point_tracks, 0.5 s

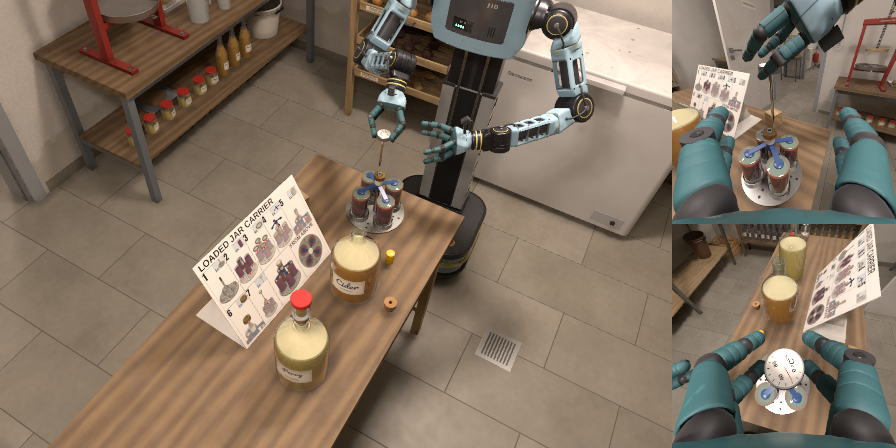R 141 -265 1673, -25 97 -1, -96 -24 15, 38, tips 18 -27 131, 19 27 131, -19 28 131, -19 -27 131. L 278 -252 1737, -100 2 9, 4 -76 65, 112, tips 19 66 131, 19 -66 131, -19 -66 131, -19 66 131. Base. Camera 2198, 4 -65 -76
0: (392.6, 94.5, 1.674)
1: (392.2, 135.8, 1.669)
2: (373.2, 131.6, 1.677)
3: (0.018, -0.027, 0.131)
4: (0.019, 0.027, 0.131)
5: (-0.019, 0.028, 0.131)
6: (-0.019, -0.027, 0.131)
10: (465.1, 139.7, 1.726)
11: (424.2, 127.2, 1.780)
12: (426.8, 155.7, 1.694)
13: (0.019, 0.066, 0.131)
14: (0.019, -0.066, 0.131)
15: (-0.019, -0.066, 0.131)
16: (-0.019, 0.066, 0.131)
base: (0.000, 0.000, 0.000)

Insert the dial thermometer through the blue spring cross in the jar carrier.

0: (394.0, 98.2, 1.677)
1: (393.0, 139.5, 1.671)
2: (374.1, 134.9, 1.681)
5: (-0.019, 0.014, 0.127)
6: (-0.019, -0.013, 0.128)
10: (465.1, 139.6, 1.726)
11: (424.2, 127.2, 1.780)
12: (426.8, 155.6, 1.694)
